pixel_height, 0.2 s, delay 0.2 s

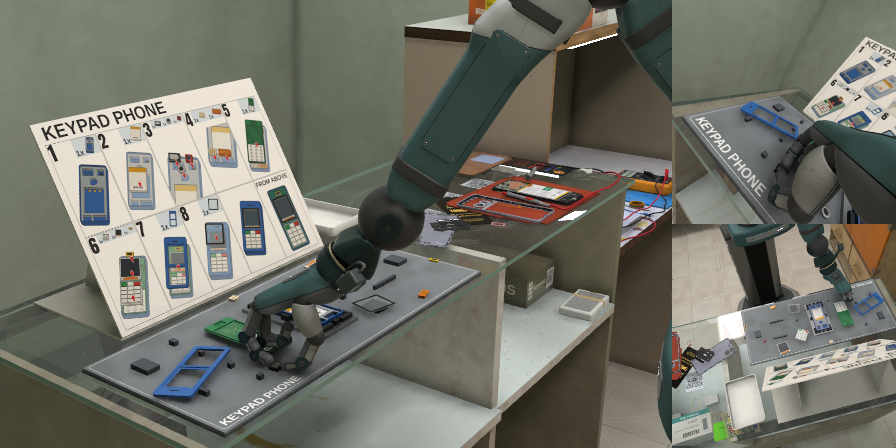R -76 531 976, -13 98 -17, -92 -5 40, 2, tips 18 34 106, 18 58 107, 7 44 66. Camera 534, 0 33 94, 100 1 0

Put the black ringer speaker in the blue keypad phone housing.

R274353022500500500498t500502499i500497499m500501499
